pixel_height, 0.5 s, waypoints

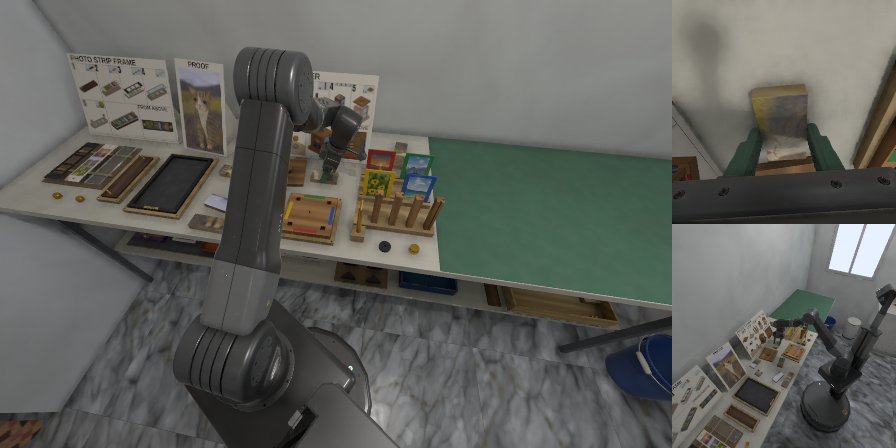R -42 622 685, -34 94 6, -16 0 -99, 48. Camera 646, 0 81 59, 100 0 0

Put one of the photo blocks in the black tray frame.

R321165063500500500492
